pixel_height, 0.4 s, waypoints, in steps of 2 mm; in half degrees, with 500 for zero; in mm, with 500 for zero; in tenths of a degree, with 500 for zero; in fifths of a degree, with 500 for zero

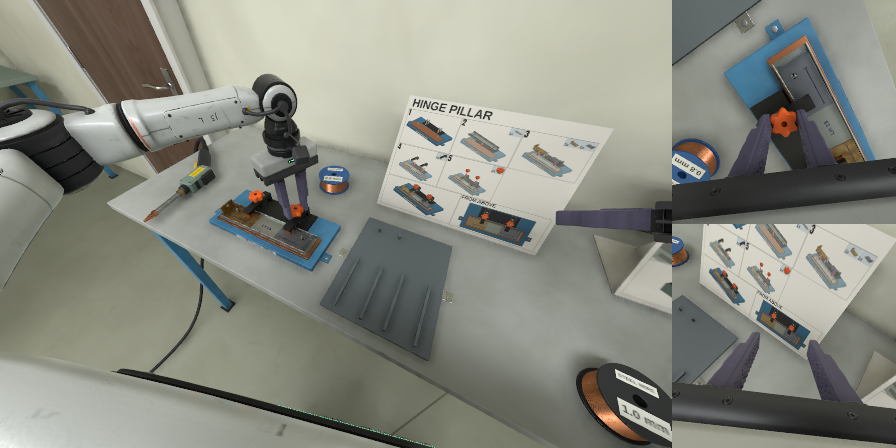R 422 271 259, -3 71 71, 100 -1 5, 68. L -102 397 409, 1 100 0, -76 1 -65, 37. Base. Head 12 48. Camera 1335, 0 74 67, 100 0 0

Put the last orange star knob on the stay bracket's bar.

R587216532 L295209467500599500464 B500500500 E500500
